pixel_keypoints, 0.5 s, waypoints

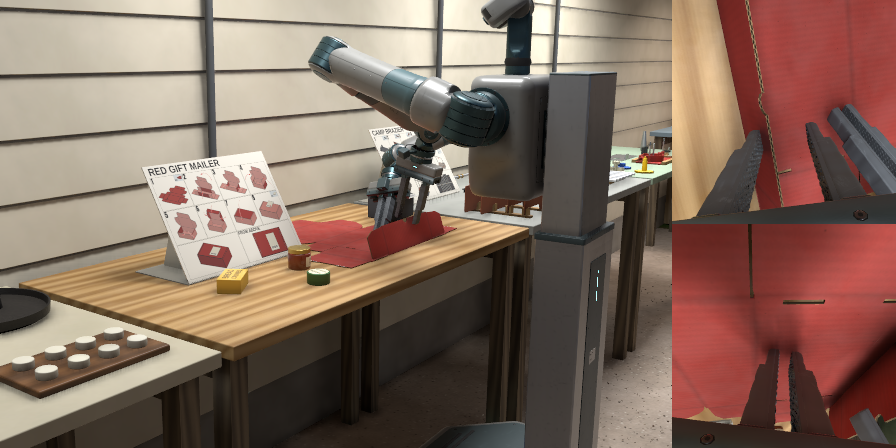R 130 19 2395, -22 87 -45, 80 -10 -59, 12. L 204 -22 2321, -19 93 33, -80 -34 50, 47. Base. Camera 534, 0 -98 -21

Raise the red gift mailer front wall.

R550464500538517501549515499 L568435510551490508574500506 B500500500
